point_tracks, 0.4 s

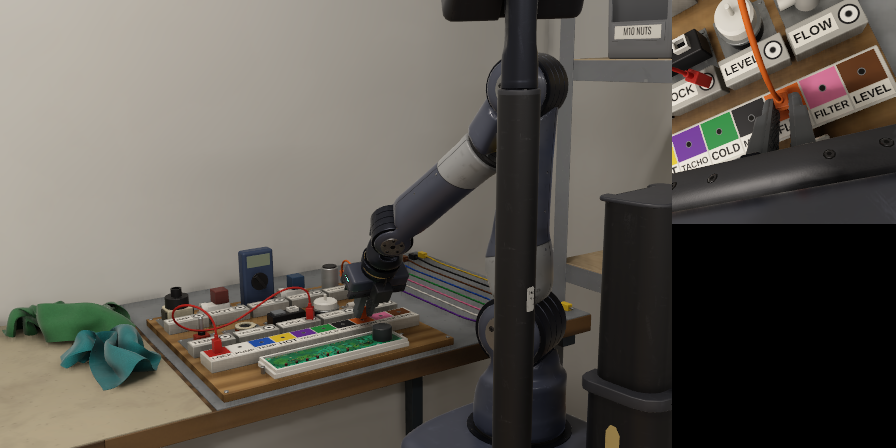R 52 162 1500, -19 68 71, 93 -11 35, 13. Base. Camera 547, -3 -98 -22
0: (376.9, 268.4, 1.415)
1: (354.7, 309.9, 1.495)
2: (370.6, 307.4, 1.506)
base: (0.000, 0.000, 0.000)

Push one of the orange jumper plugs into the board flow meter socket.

0: (377.0, 274.4, 1.418)
1: (358.1, 315.5, 1.499)
2: (367.8, 313.9, 1.506)
